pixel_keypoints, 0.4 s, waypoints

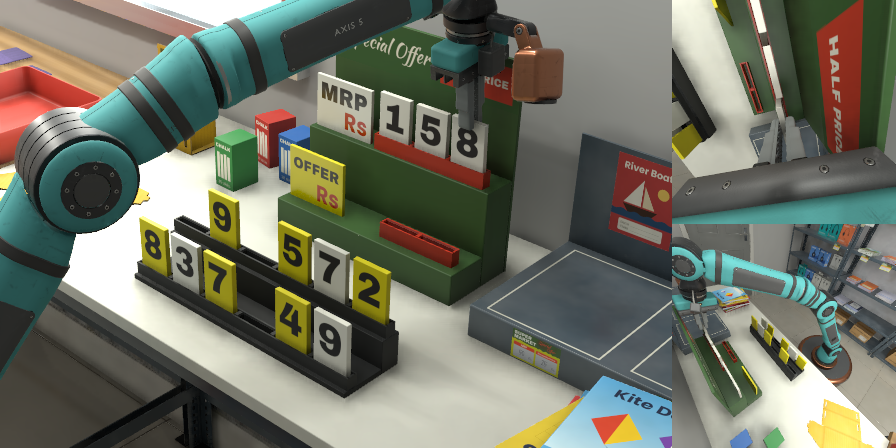R 182 -145 1521, 7 83 55, 68 -44 59, 7. Camera 844, 1 -88 -48

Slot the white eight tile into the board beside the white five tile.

R631224502628349503636340501
